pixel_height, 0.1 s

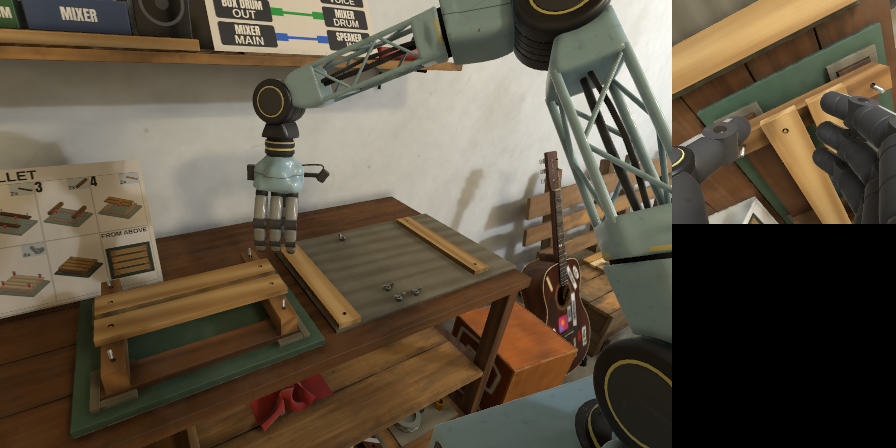R -103 385 699, -1 99 -12, 3 -12 -99, 62, tips 0 -44 176, 30 41 178, 0 41 178, -30 42 178. Base. Camera 546, 3 45 89, 100 -6 0

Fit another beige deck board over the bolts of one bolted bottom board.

R303229162501515499501t500500500i500500500m500500500r500500500
